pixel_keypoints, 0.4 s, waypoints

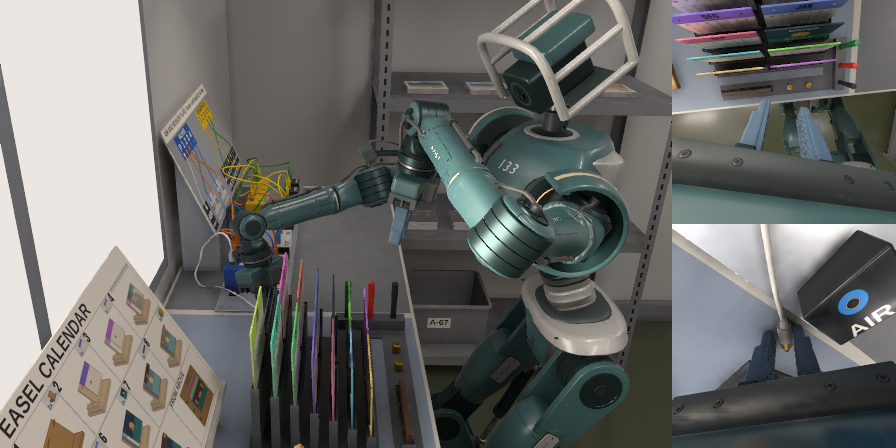R -143 201 1479, 21 95 23, 60 -31 74, 21. L 109 15 1162, -19 87 45, 32 -38 87, 32. Base. Camera 807, 2 -91 -41

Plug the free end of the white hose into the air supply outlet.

R422559501431638504439630497 L577419500 B500500500
